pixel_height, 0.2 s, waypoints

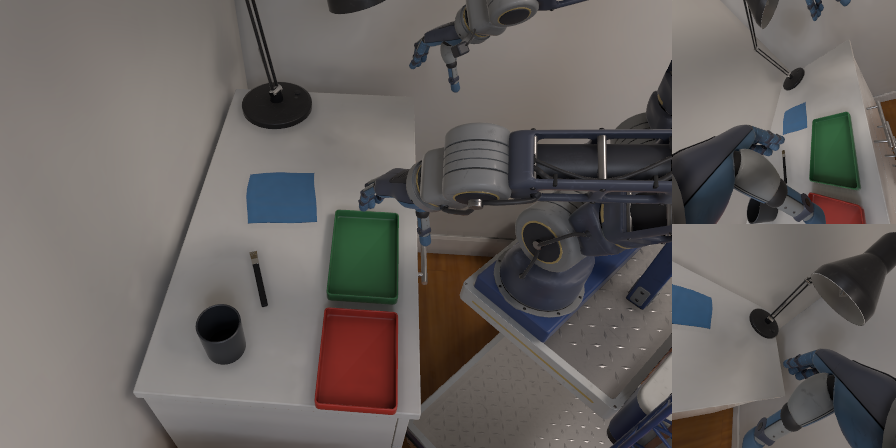R 179 571 848, 0 100 0, -65 0 76, 81, tips 13 -10 103, 18 89 104, 3 90 105, -11 90 102. L 89 580 505, 0 100 0, 65 0 -76, 81, tips 13 10 103, 18 -89 104, 3 -89 105, -11 -90 102. Camera 806, 0 76 65, 100 0 0

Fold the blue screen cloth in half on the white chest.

R434073235 L399217226m500501500
